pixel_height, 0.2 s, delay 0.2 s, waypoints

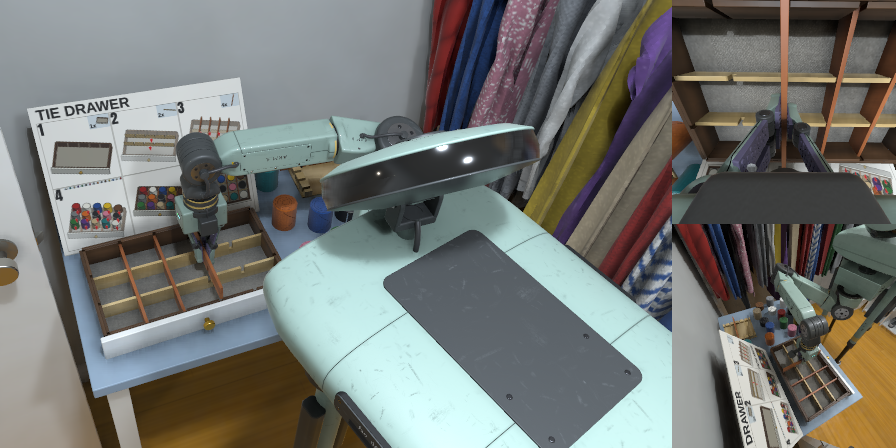R -146 985 844, 0 100 0, -89 0 -45, 5. Base. Camera 1056, 9 72 69, 99 -12 0

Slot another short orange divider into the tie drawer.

R203254065500501500495 B500500500
